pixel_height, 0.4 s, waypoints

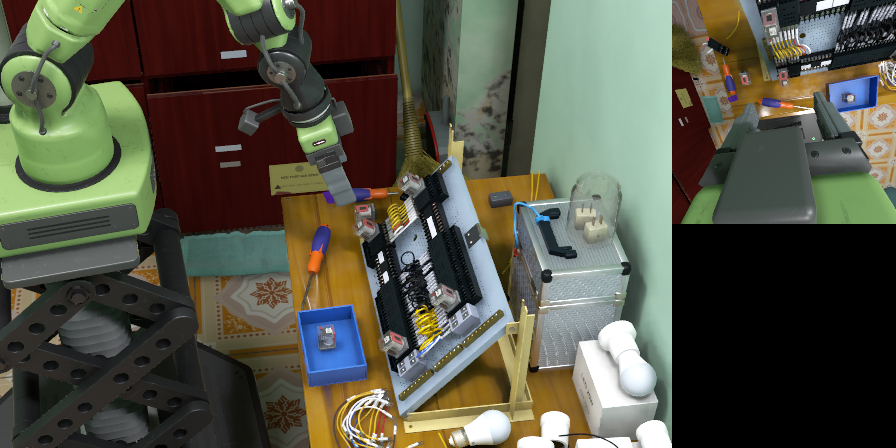R -18 1027 1230, 30 95 4, 14 0 -99, 80. Camera 1212, -2 67 74, 100 2 0

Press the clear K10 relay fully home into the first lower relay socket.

done
